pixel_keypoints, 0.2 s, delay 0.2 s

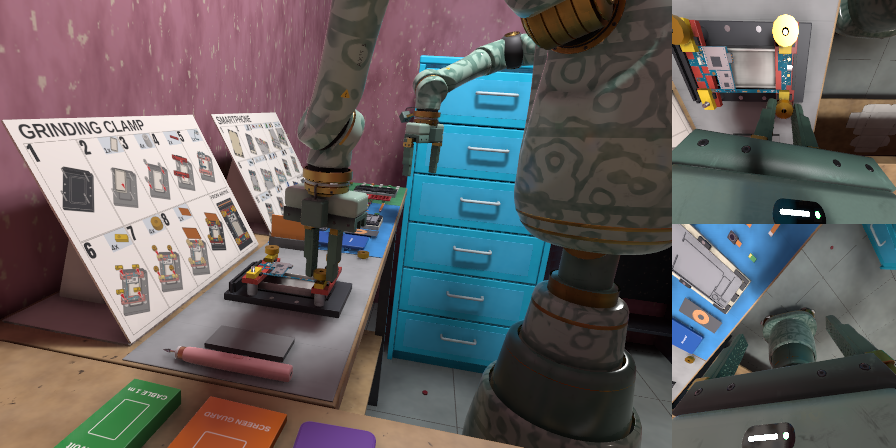R 224 -144 1171, -7 96 27, 70 -15 70, 110. L -21 68 653, -7 96 28, 91 17 -38, 22. Base. Camera 310, 7 -96 -27

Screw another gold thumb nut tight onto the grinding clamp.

R588349500 L490449500486573489483561511 B500500500
